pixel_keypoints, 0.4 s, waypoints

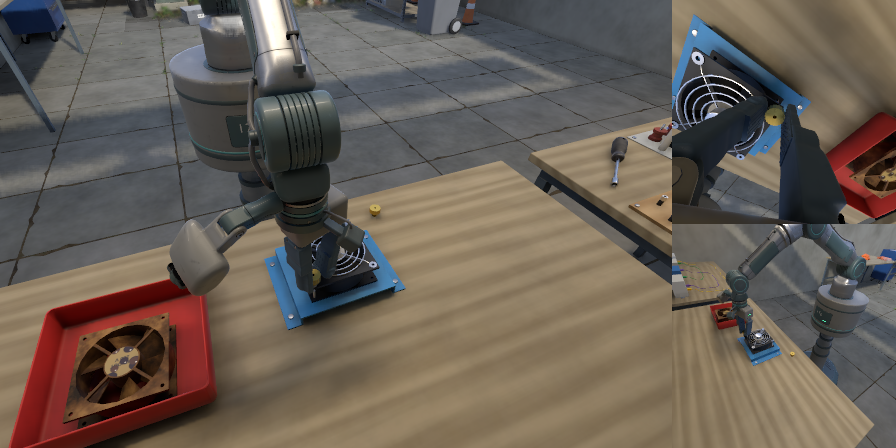R -43 85 527, -1 73 69, -75 45 -49, 22. Camera 503, 1 -73 -68

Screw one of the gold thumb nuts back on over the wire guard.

R469500488480566507463609472
